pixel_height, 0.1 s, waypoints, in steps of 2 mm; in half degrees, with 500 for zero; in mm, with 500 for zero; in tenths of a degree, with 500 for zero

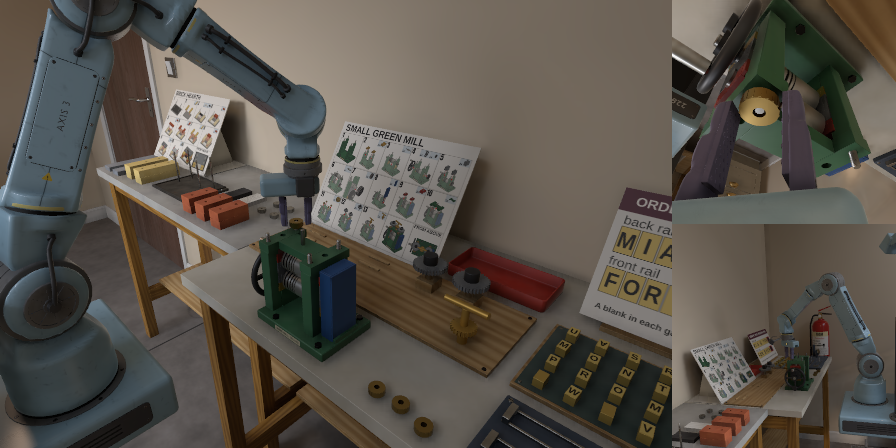R -63 335 745, -1 100 1, 99 1 16, 32. Base. Camera 1369, 0 42 91, 100 1 0

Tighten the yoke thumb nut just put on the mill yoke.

R303216517500470500500 B500501500
